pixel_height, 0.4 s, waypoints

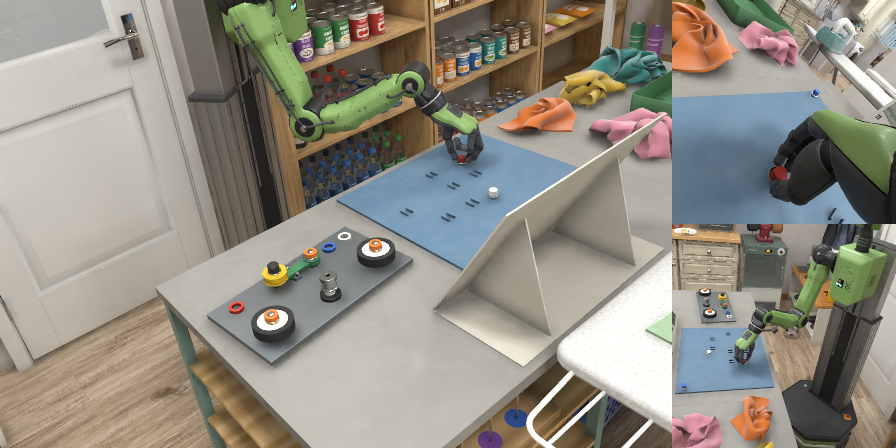R 217 727 1378, 0 100 0, 95 0 -31, 18, tips 15 31 125, 24 63 126, 6 64 125, -10 40 66. Base. Camera 760, -6 54 84, 99 12 0

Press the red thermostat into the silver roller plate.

R461154033500500500482t500503500i500495500m500493500r500500499 B500500500
